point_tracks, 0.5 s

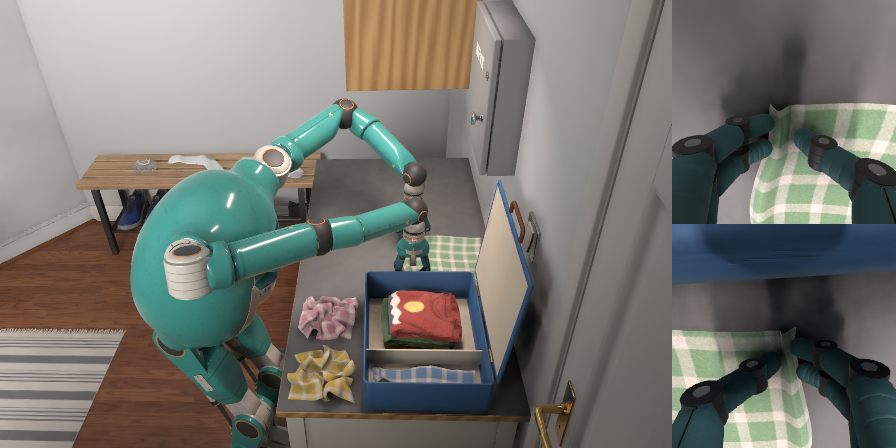R 222 158 1742, 4 82 57, -100 0 8, 9, tips 0 -11 146, 12 13 147, -12 18 147. L 242 42 1899, 4 80 59, 100 1 -8, 16, tips 0 16 145, 12 -16 146, -12 -17 146. Base. Camera 1187, -4 -80 -59
0: (412.3, 244.1, 1.673)
1: (416.0, 277.0, 1.741)
2: (406.1, 276.9, 1.743)
3: (0.000, -0.011, 0.146)
4: (0.012, 0.013, 0.147)
5: (-0.012, 0.018, 0.147)
10: (412.2, 205.4, 1.827)
11: (416.5, 236.3, 1.897)
12: (405.3, 236.2, 1.900)
13: (0.000, 0.016, 0.145)
14: (0.012, -0.016, 0.146)
15: (-0.012, -0.017, 0.146)
base: (0.000, 0.000, 0.000)

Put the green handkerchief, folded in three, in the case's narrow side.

0: (412.7, 244.4, 1.673)
1: (415.0, 277.3, 1.741)
2: (408.1, 277.3, 1.742)
3: (0.000, -0.002, 0.145)
4: (0.012, 0.004, 0.146)
5: (-0.012, 0.008, 0.146)
10: (412.9, 205.7, 1.828)
11: (415.1, 236.6, 1.898)
12: (407.9, 236.5, 1.900)
13: (0.000, 0.010, 0.145)
14: (0.012, -0.008, 0.146)
15: (-0.012, -0.010, 0.146)
